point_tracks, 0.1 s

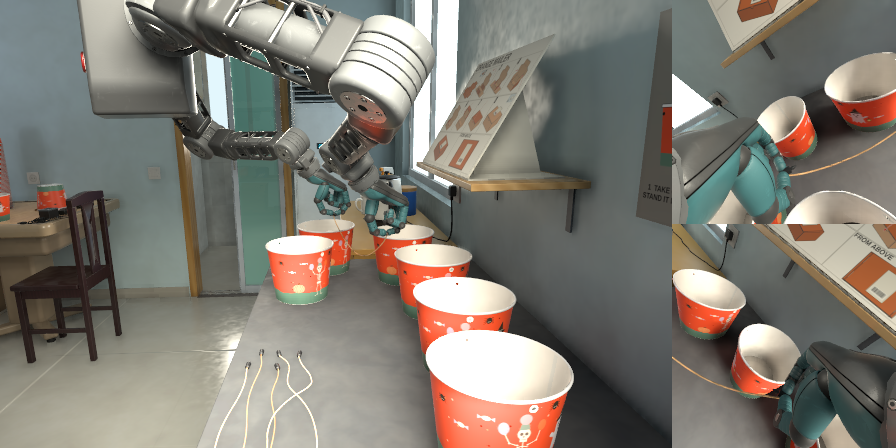R 110 31 978, 4 98 22, 91 -12 40, 0, tips 18 39 105, 19 56 107, 7 45 63, -10 43 56. L -6 -18 1230, 2 98 21, -91 11 -39, 0, tips 18 -38 105, 19 -55 107, 7 -45 63, -10 -43 56. Base. Camera 453, -2 -98 -21
0: (385.1, 182.2, 0.952)
1: (381.8, 238.1, 0.974)
2: (389.8, 236.8, 0.982)
3: (0.018, 0.039, 0.105)
4: (0.019, 0.056, 0.107)
5: (0.007, 0.045, 0.063)
6: (-0.010, 0.043, 0.056)
10: (331.5, 172.1, 1.204)
11: (329.2, 216.6, 1.226)
12: (336.0, 215.9, 1.234)
13: (0.018, -0.038, 0.105)
14: (0.019, -0.055, 0.107)
15: (0.007, -0.045, 0.063)
16: (-0.010, -0.043, 0.056)
base: (0.000, 0.000, 0.000)

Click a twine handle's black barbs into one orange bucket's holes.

0: (385.1, 182.2, 0.952)
1: (381.7, 238.1, 0.974)
2: (389.7, 236.9, 0.982)
3: (0.019, 0.053, 0.098)
4: (0.023, 0.038, 0.091)
6: (-0.010, 0.043, 0.057)
10: (331.5, 172.1, 1.204)
11: (329.2, 216.7, 1.226)
12: (336.0, 215.9, 1.234)
13: (0.020, -0.055, 0.095)
14: (0.023, -0.037, 0.093)
15: (0.006, -0.045, 0.063)
